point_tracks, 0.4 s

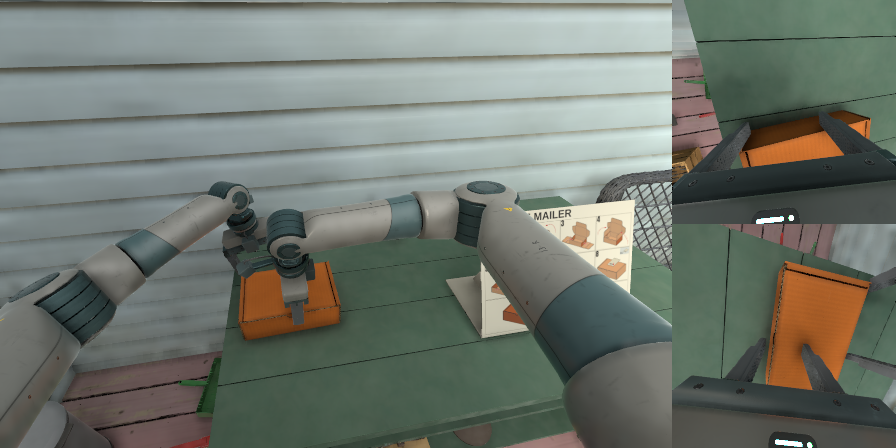R -95 193 689, -4 68 73, -21 -72 66, 67. L -183 133 816, 23 74 63, 95 -31 2, 128. Base. Camera 651, 0 -80 -60
0: (292.1, 276.7, 0.601)
1: (297.8, 321.0, 0.661)
2: (293.2, 288.0, 0.718)
10: (253.2, 240.2, 0.741)
11: (295.4, 261.8, 0.818)
12: (245.5, 278.5, 0.814)
base: (0.000, 0.000, 0.000)

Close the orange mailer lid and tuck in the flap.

0: (292.2, 278.7, 0.605)
1: (297.8, 322.8, 0.664)
2: (293.3, 290.1, 0.721)
10: (253.1, 240.1, 0.741)
11: (295.3, 261.8, 0.818)
12: (245.4, 278.4, 0.814)
